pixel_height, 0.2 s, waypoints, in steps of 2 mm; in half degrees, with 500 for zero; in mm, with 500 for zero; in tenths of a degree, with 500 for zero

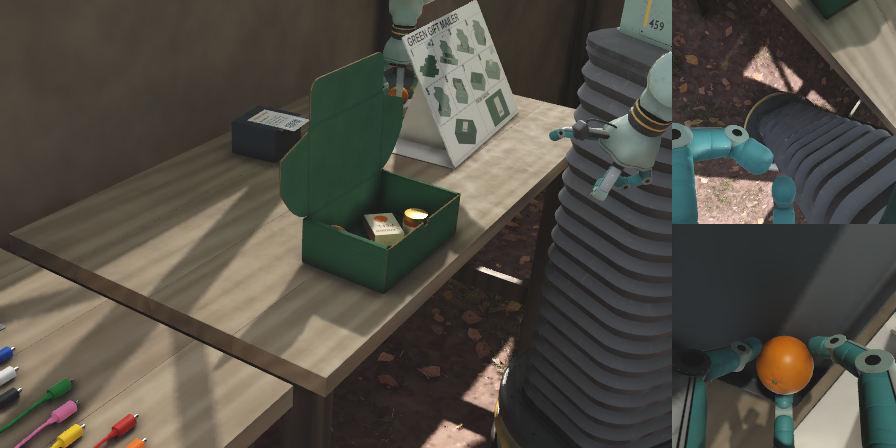R 189 724 2035, -1 100 0, 83 1 -55, 47, tips 0 -31 146, 28 16 146, -28 16 146. L 446 587 1234, -24 91 33, -54 -41 73, 84, tips 0 112 126, 16 -9 108, -16 -10 108. Base. Camera 1539, 2 48 88, 100 -5 0

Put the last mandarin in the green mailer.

R397094407500500500484t500509497i488493496m512494496 L594189476500500500501t500501501i500500500m500500500 B500500500
